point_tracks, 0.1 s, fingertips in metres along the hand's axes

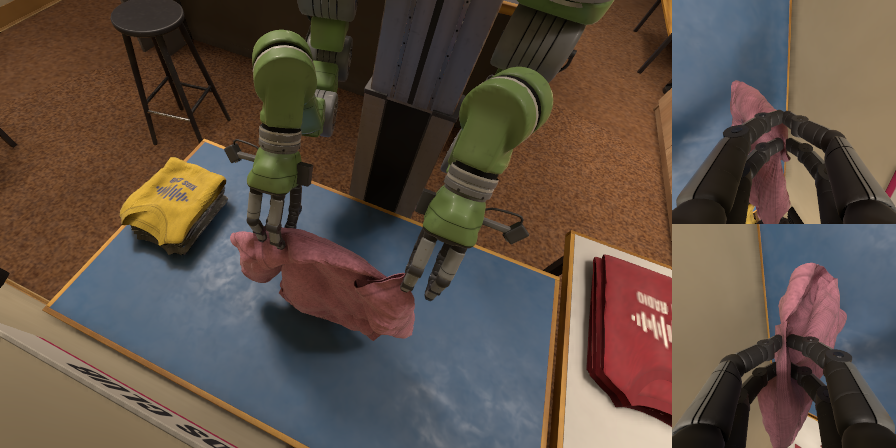R -103 18 560, -14 87 48, 32 -42 85, 0, tips 18 -6 148, 18 10 147, -18 6 147, -18 -11 148. L 122 89 487, -28 87 41, -30 33 -89, 0, tips 18 3 147, 18 -6 149, -18 -7 148, -18 8 148. Base. Camera 1615, 6 -53 -85
0: (277.4, 165.6, 0.502)
1: (270.2, 236.5, 0.551)
2: (276.0, 231.2, 0.568)
3 thumb: (0.018, -0.006, 0.148)
4 index: (0.018, 0.010, 0.147)
5 middle: (-0.018, 0.006, 0.147)
6 ring: (-0.018, -0.011, 0.148)
10: (454.3, 211.3, 0.437)
11: (418.7, 287.5, 0.478)
12: (419.7, 280.7, 0.496)
13 thumb: (0.018, 0.003, 0.147)
14 index: (0.018, -0.006, 0.149)
15 middle: (-0.018, -0.007, 0.148)
16 ring: (-0.018, 0.008, 0.148)
base: (0.000, 0.000, 0.000)

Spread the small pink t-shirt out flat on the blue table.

0: (261.9, 151.6, 0.482)
1: (251.7, 227.3, 0.526)
2: (258.2, 222.7, 0.543)
3 thumb: (0.018, 0.024, 0.129)
4 index: (0.018, -0.032, 0.120)
5 middle: (-0.018, -0.034, 0.119)
6 ring: (-0.018, 0.028, 0.121)
10: (443.2, 203.9, 0.422)
11: (407.2, 284.4, 0.459)
12: (408.6, 277.8, 0.478)
13 thumb: (0.018, -0.024, 0.129)
14 index: (0.018, 0.036, 0.118)
15 middle: (-0.018, 0.033, 0.119)
16 ring: (-0.018, -0.032, 0.119)
